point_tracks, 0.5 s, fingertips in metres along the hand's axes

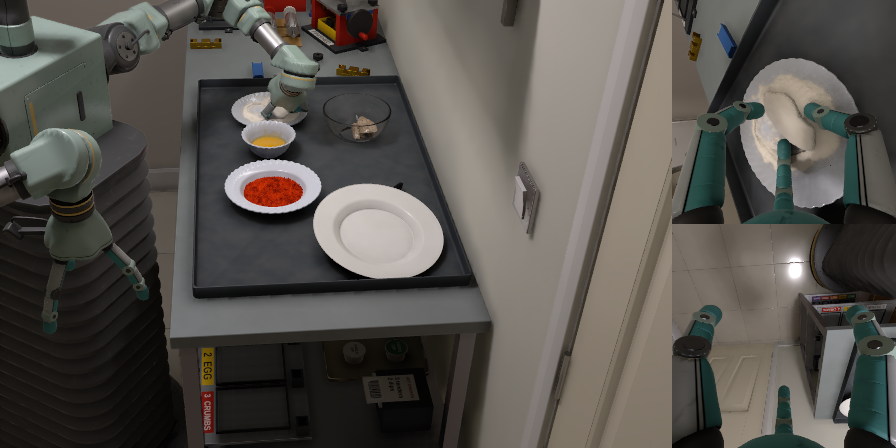R -374 103 1333, -4 81 59, 45 -51 73, 142, tips 0 -82 147, 71 41 147, -71 41 147. L -143 -301 2233, -25 17 95, 92 33 19, 53, tips 0 34 147, 30 -17 147, -30 -17 147. Base. Camera 1108, 3 -81 -59
0: (75.6, 227.0, 1.263)
1: (49.3, 323.2, 1.274)
2: (120.5, 262.1, 1.392)
3 thumb: (0.000, -0.082, 0.147)
4 index: (0.071, 0.041, 0.147)
5 middle: (-0.071, 0.041, 0.147)
10: (287.8, 88.3, 2.119)
11: (291.6, 108.6, 2.239)
12: (264.7, 98.3, 2.226)
13 thumb: (0.000, 0.034, 0.147)
14 index: (0.030, -0.017, 0.147)
15 middle: (-0.030, -0.017, 0.147)
base: (0.000, 0.000, 0.000)

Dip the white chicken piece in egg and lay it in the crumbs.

0: (75.5, 227.0, 1.263)
1: (49.3, 323.1, 1.274)
2: (120.4, 262.0, 1.392)
10: (280.9, 64.0, 2.112)
11: (291.5, 99.0, 2.217)
12: (258.6, 89.1, 2.214)
13 thumb: (0.000, 0.041, 0.147)
14 index: (0.036, -0.021, 0.147)
15 middle: (-0.036, -0.020, 0.147)
